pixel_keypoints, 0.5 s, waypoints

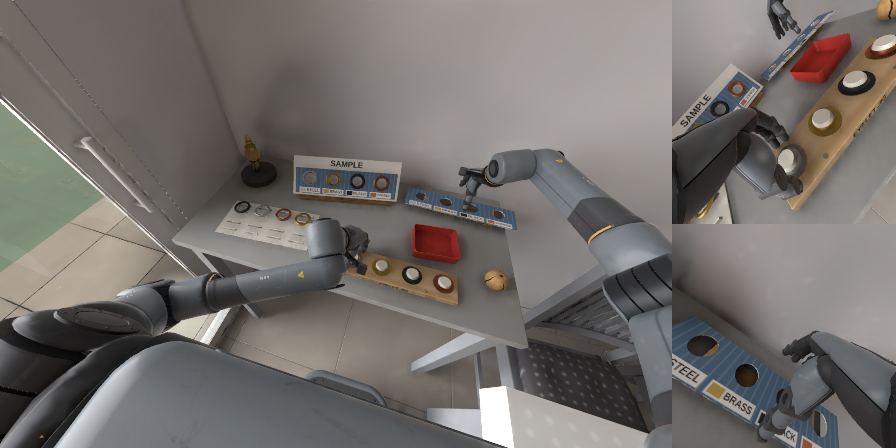R 433 -96 748, 0 63 78, 35 -73 59, 96, tips 17 -13 122, 29 106 123, 6 107 125, -18 107 121. L 50 92 643, 0 64 77, -56 64 -53, 57, tips 16 -9 124, 27 -84 125, 6 -83 125, -13 -40 64. Base. Camera 596, 0 -63 -78

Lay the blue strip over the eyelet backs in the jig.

R638428538621486538622453533t500502501i500498501m500497500r500497500 L510470437499532441516501452i500500500m500498500r500499502 B500500500
